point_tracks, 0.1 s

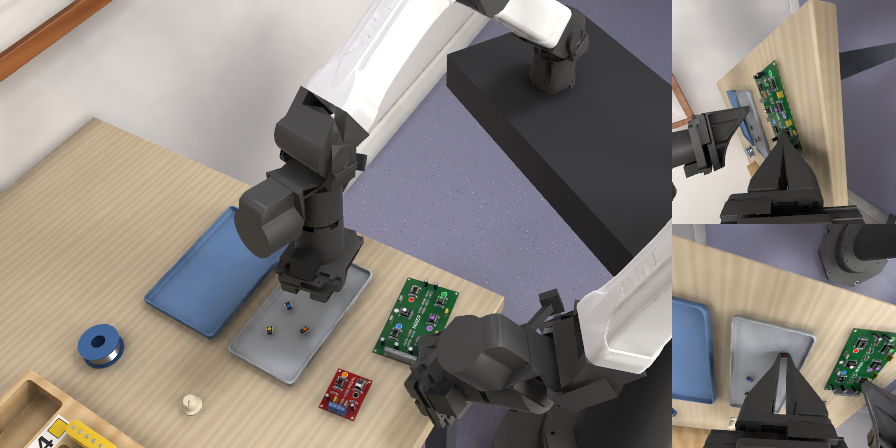R 2 71 933, 3 76 65, 91 24 -33, 9. L 109 138 867, -59 6 80, 49 82 30, 0. Camera 771, -10 -65 -76
0: (333.8, 205.3, 0.855)
1: (326.8, 274.8, 0.937)
2: (347.1, 280.8, 0.928)
10: (503.8, 346.1, 0.771)
11: (429.7, 344.9, 0.870)
12: (422.1, 332.0, 0.864)

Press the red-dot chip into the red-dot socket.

0: (333.8, 205.1, 0.855)
1: (329.8, 275.6, 0.936)
2: (343.9, 279.8, 0.929)
10: (503.7, 346.0, 0.771)
11: (429.5, 344.8, 0.870)
12: (421.9, 332.0, 0.864)
